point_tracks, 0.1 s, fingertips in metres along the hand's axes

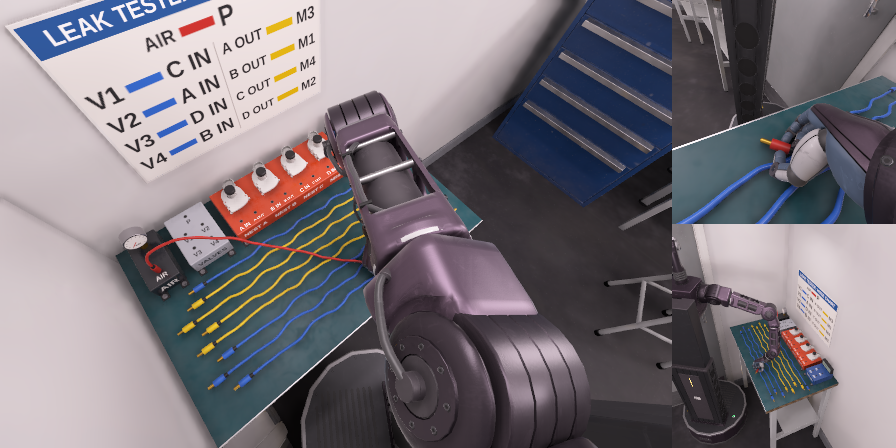R 134 112 762, 38 44 81, -27 89 -36, 5, tips 14 26 91, 15 50 92, 6 36 62, -9 34 56, -18 32 50. Base. Camera 1525, 4 -45 -89
0: (375.7, 250.5, 0.665)
1: (390.1, 263.7, 0.766)
2: (388.0, 273.2, 0.757)
3 thumb: (0.014, 0.026, 0.091)
4 index: (0.015, 0.050, 0.092)
5 middle: (0.006, 0.036, 0.062)
6 ring: (-0.009, 0.034, 0.056)
7 little: (-0.018, 0.032, 0.050)
base: (0.000, 0.000, 0.000)

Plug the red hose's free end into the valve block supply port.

0: (375.5, 251.0, 0.666)
1: (389.9, 264.5, 0.767)
2: (388.0, 273.4, 0.759)
4 index: (0.016, 0.045, 0.091)
5 middle: (0.005, 0.036, 0.062)
6 ring: (-0.008, 0.034, 0.056)
7 little: (-0.017, 0.032, 0.050)
